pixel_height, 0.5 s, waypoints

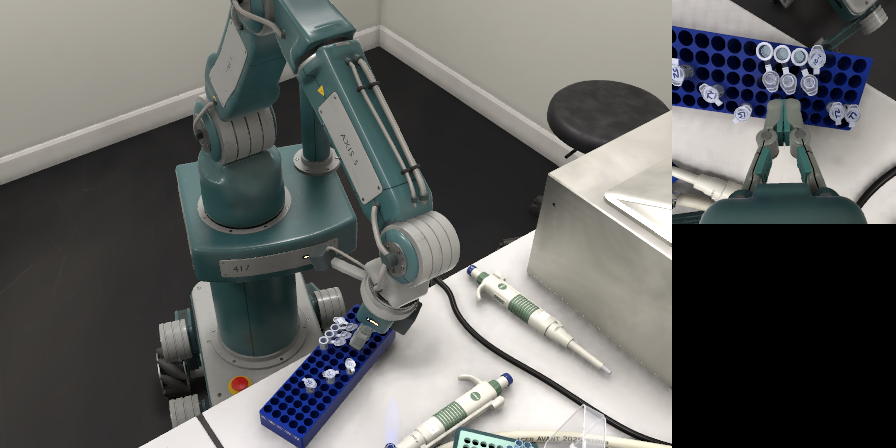R 20 767 626, -31 94 14, 40 -1 92, 0. Camera 820, -1 67 74, 100 1 0

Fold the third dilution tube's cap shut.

R352341044500500500501
